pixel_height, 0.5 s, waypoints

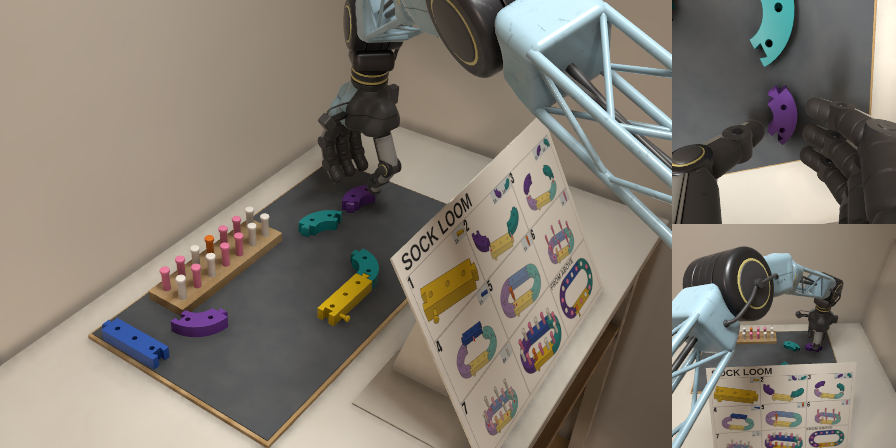R 62 754 1179, -2 100 4, -65 -4 76, 40, tips 0 -33 176, 30 30 178, 0 31 178, -30 30 178. Base. Camera 823, 1 59 81, 100 -2 0

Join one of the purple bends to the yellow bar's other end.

R358185042500500500499t500500500i500499500m500500500r500499500
